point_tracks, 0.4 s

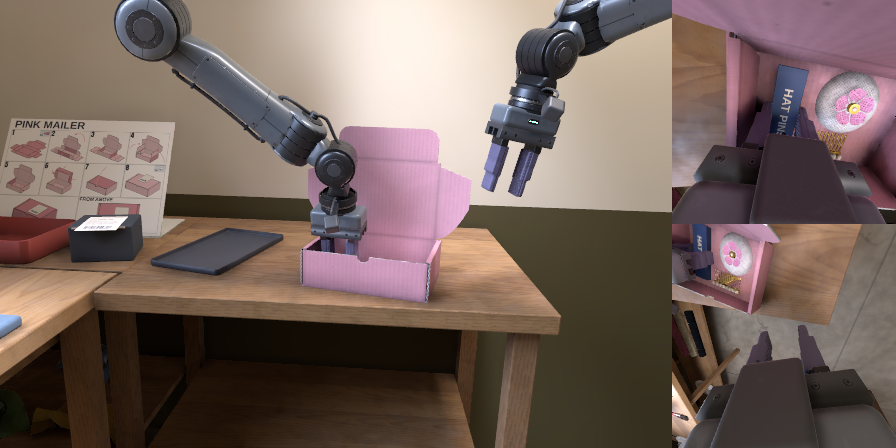R 271 -63 828, -22 93 29, 96 15 25, 40. L 9 82 982, 4 90 43, 95 10 -30, 35. Base. Camera 1130, 2 -97 -24
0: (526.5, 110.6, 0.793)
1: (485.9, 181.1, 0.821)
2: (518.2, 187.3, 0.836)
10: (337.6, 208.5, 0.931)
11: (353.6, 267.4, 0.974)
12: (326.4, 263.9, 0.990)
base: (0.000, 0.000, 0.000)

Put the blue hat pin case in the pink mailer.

0: (526.5, 110.7, 0.793)
1: (484.0, 180.9, 0.820)
2: (520.0, 187.7, 0.837)
10: (337.5, 208.4, 0.930)
11: (356.1, 267.6, 0.972)
12: (323.8, 263.6, 0.991)
